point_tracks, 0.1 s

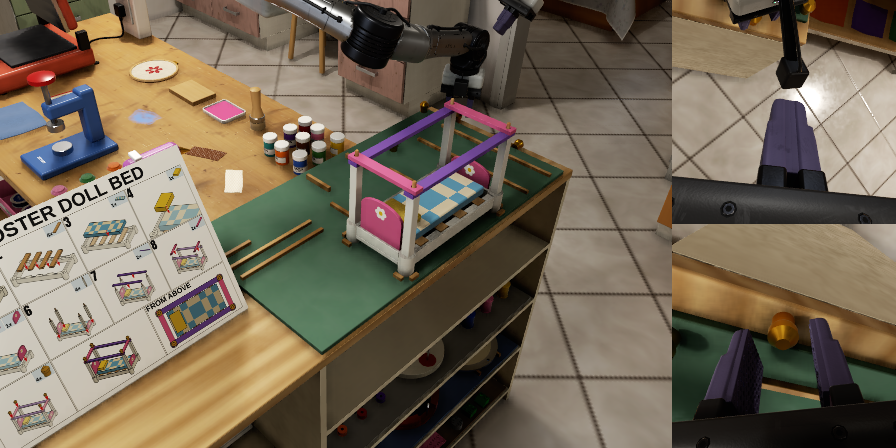R 302 -284 1600, -1 78 63, 96 18 -20, 37. L 400 -477 1581, -54 79 27, -67 -61 42, 0. Base. Camera 817, 1 -78 -63
0: (464.4, 62.1, 1.525)
1: (446.3, 106.0, 1.606)
2: (469.4, 109.2, 1.594)
10: (530.4, -17.4, 1.548)
11: (496.2, 24.7, 1.585)
12: (502.6, 28.7, 1.576)
base: (0.000, 0.000, 0.000)

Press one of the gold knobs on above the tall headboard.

0: (463.1, 66.5, 1.534)
1: (445.6, 110.2, 1.614)
2: (468.6, 113.2, 1.602)
10: (530.3, -17.3, 1.548)
11: (496.2, 24.8, 1.585)
12: (502.6, 28.8, 1.576)
